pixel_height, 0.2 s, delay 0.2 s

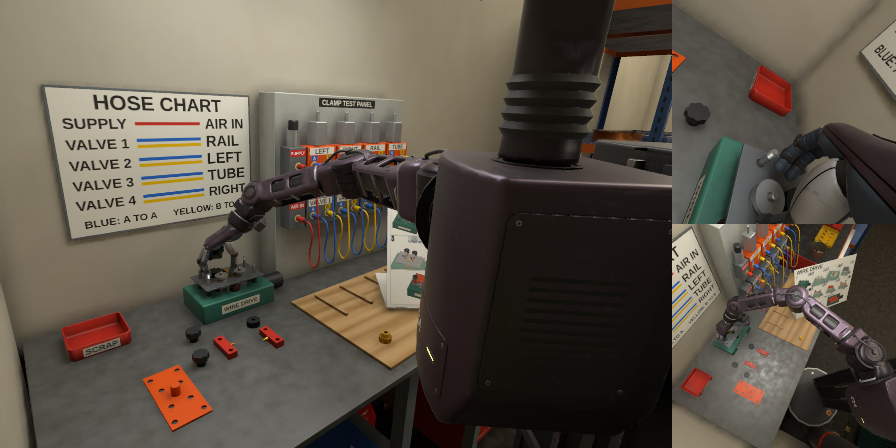R -263 395 836, 0 100 0, -95 0 -32, 39, tips 13 14 105, 20 65 105, 5 66 105, -8 34 55, -18 33 50. Base. Camera 497, 1 30 95, 100 -4 0

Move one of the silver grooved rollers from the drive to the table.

R220274092501500500499t500500500i500501500m500500500r500500500l500500500 B500500500
